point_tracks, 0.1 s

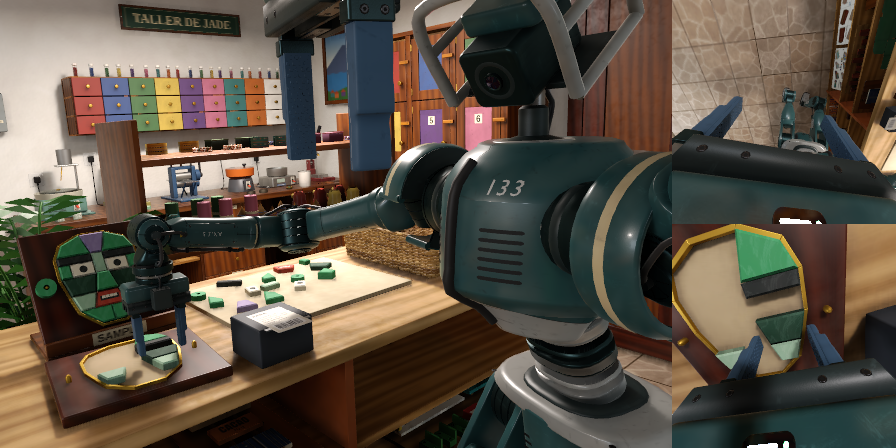R -320 219 983, 5 98 19, 83 -15 54, 63. L -4 -50 338, 5 98 19, -36 -16 92, 110. Base. Camera 438, -5 -98 -19
0: (153.5, 279.4, 0.960)
1: (137.9, 348.2, 0.961)
2: (183.1, 336.3, 1.005)
10: (318.6, -61.6, 0.315)
11: (298.4, 141.9, 0.397)
12: (373.2, 146.9, 0.278)
base: (0.000, 0.000, 0.000)

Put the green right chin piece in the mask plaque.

0: (153.8, 259.7, 0.965)
1: (138.4, 328.3, 0.965)
2: (183.0, 317.0, 1.011)
10: (318.9, -61.7, 0.315)
11: (298.6, 141.8, 0.397)
12: (373.5, 146.7, 0.278)
